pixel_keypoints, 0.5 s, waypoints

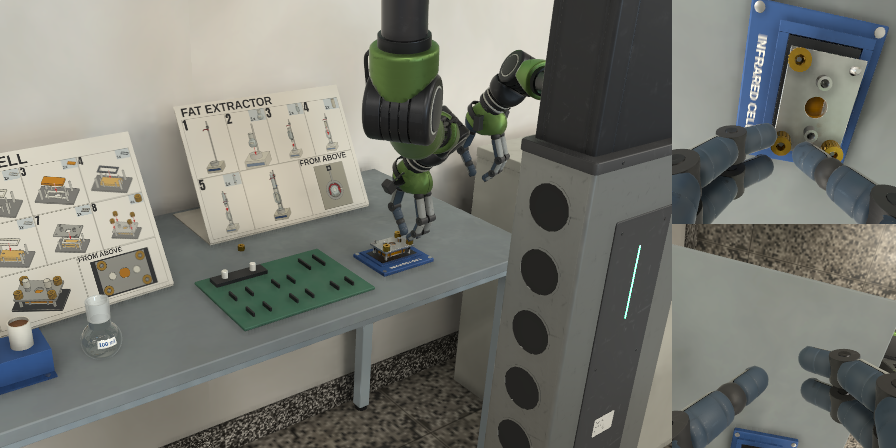R 314 -114 1620, -2 92 40, 80 25 -54, 20, tips 0 -19 146, 12 18 146, -12 18 146. L 149 13 1518, -2 92 40, -65 -31 69, 11, tips 0 14 146, 12 -13 146, -12 -14 146. Base. Camera 681, 2 -92 -40

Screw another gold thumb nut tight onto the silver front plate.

R648340500633417501652424499t500500500i500501500m500500500 L575425499563510487579506510i500500500m500500500 B500500500
